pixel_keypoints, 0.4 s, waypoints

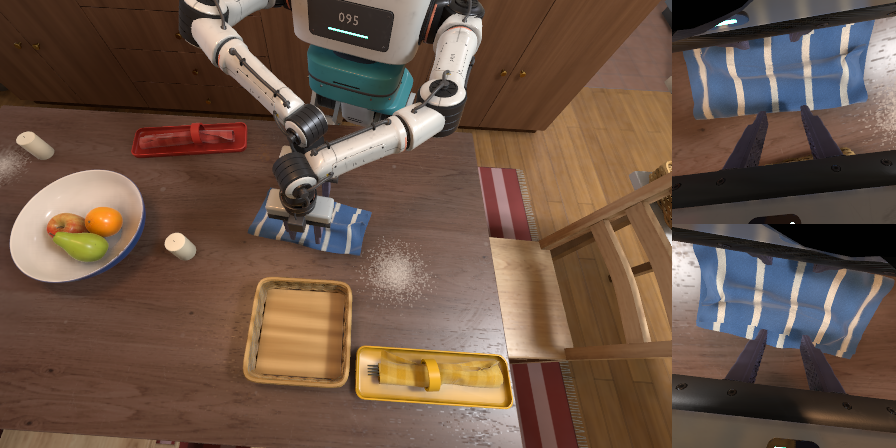R -57 -69 802, -1 42 91, -98 -17 6, 51. L -73 29 756, -1 43 90, 98 17 -6, 51. Base. Camera 754, 2 -43 -90

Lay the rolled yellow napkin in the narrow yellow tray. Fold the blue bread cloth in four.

R476421503491466501466457503 L462481506480520504453510507
